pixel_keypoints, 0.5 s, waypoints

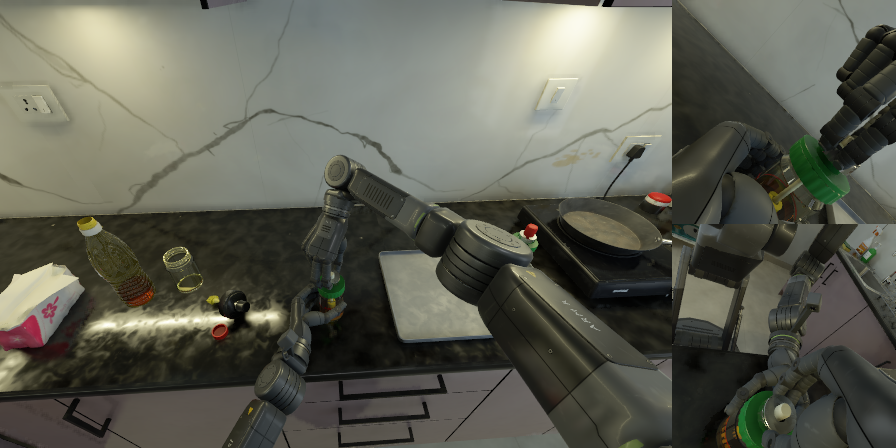R -10 114 621, 3 79 61, -48 54 -69, 31, tips 15 24 124, 23 70 125, 6 70 125, -10 43 56, -22 42 51. L -11 171 669, 78 -30 55, 62 51 -60, 52, tips 15 -12 124, 21 -78 126, 4 -80 125, -13 -81 121, -27 -90 109. Base. Head -3 40. Camera 624, 0 -77 -64

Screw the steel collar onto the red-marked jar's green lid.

R494514504501571487488581518t502526492i498486496m500488496r500500501l500500500 L451642500502617508488594493t502472495i499516497m500509498r500503500l500503501 B500500500 E501500
